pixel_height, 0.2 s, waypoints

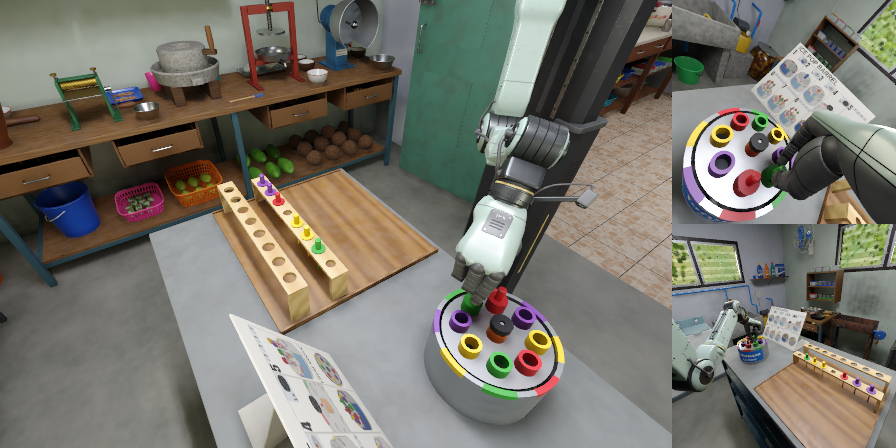R 249 479 373, -1 100 1, -60 1 -80, 2, tips 20 40 149, 22 69 151, 8 54 76, -14 52 67. Camera 648, 0 65 76, 100 0 0

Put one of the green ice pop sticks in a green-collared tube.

R478291169500501500502t500498500i500501500m500500501r500499501
